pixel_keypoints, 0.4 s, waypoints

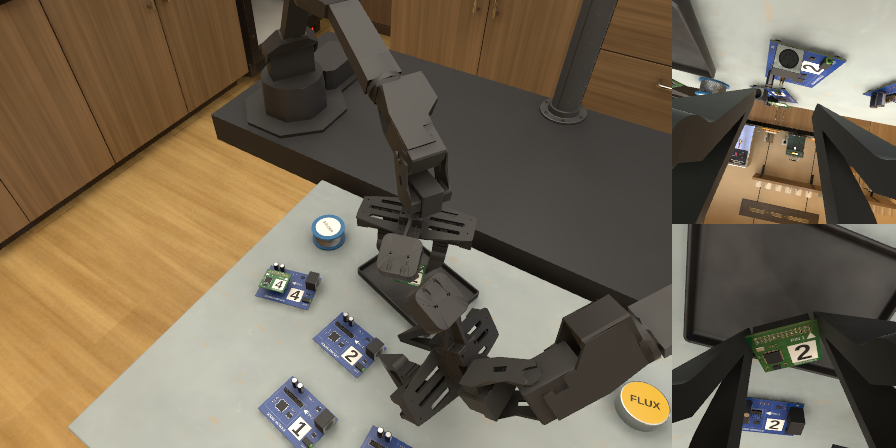R 109 59 739, 5 68 73, 94 20 -26, 39. L 73 154 643, -56 0 83, -70 53 -47, 37. Camera 640, -4 -68 -73

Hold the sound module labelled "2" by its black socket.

R535496457513586451542610441 L630716500
